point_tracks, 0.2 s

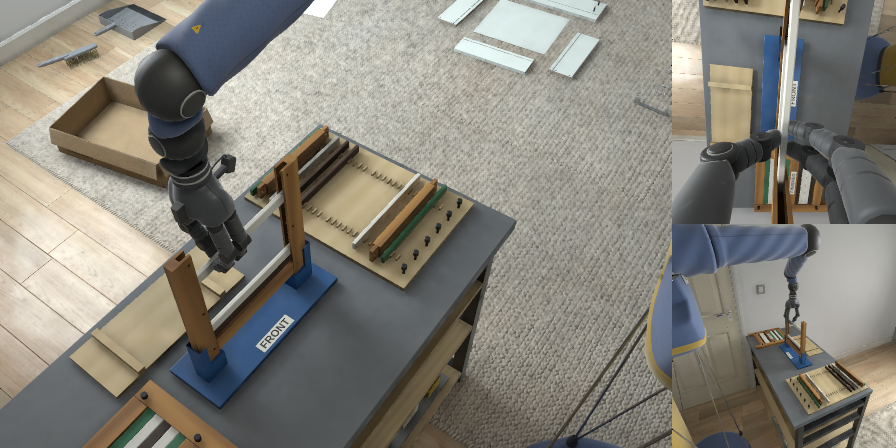R -194 48 1146, 9 66 75, 81 39 -44, 3, tips 0 -13 176, 15 12 178, -15 12 178. Base. Camera 1189, -2 -65 -76
0: (200.5, 202.3, 1.056)
1: (212.3, 249.0, 1.151)
2: (222.4, 254.6, 1.141)
3: (0.000, -0.013, 0.176)
4: (0.015, 0.012, 0.178)
5: (-0.015, 0.012, 0.178)
base: (0.000, 0.000, 0.000)

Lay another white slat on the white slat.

0: (207.0, 223.0, 1.092)
1: (217.9, 266.9, 1.186)
2: (226.6, 271.9, 1.177)
3: (0.000, 0.010, 0.164)
4: (0.015, -0.006, 0.170)
5: (-0.015, -0.005, 0.170)
